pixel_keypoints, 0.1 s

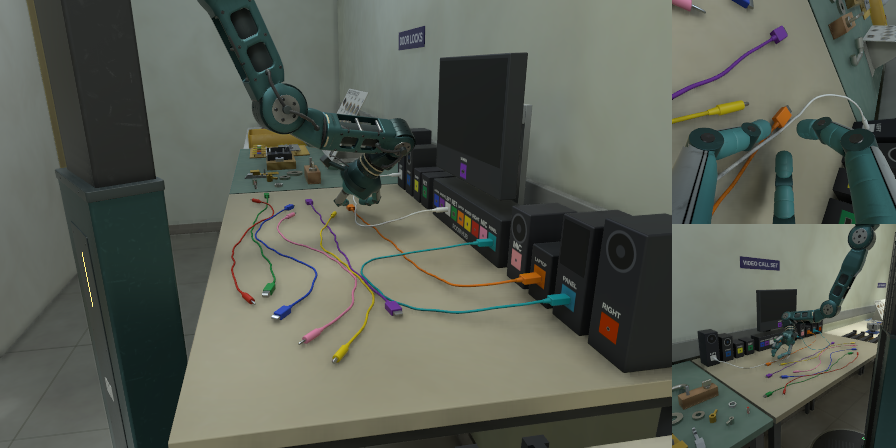R 44 -69 1236, -13 33 94, 79 -54 30, 31, tips 0 -24 152, 20 12 152, -21 12 152. Base. Camera 1210, -3 -95 -30

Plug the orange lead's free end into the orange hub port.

R525428503510463504523451502t500501500i499500500m501499500 B500500500
